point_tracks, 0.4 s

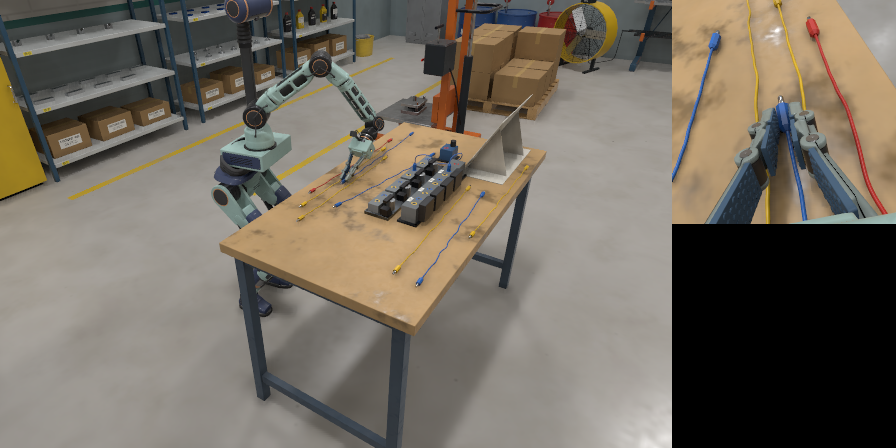R 43 -202 2058, -46 85 -26, -82 -29 49, 13. Base. Camera 944, -2 -85 -53
0: (357.4, 152.9, 2.090)
1: (348.2, 176.7, 2.050)
2: (341.8, 174.8, 2.066)
base: (0.000, 0.000, 0.000)

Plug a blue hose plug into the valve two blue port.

0: (359.9, 146.4, 2.058)
1: (348.4, 171.0, 2.036)
2: (344.7, 169.7, 2.047)
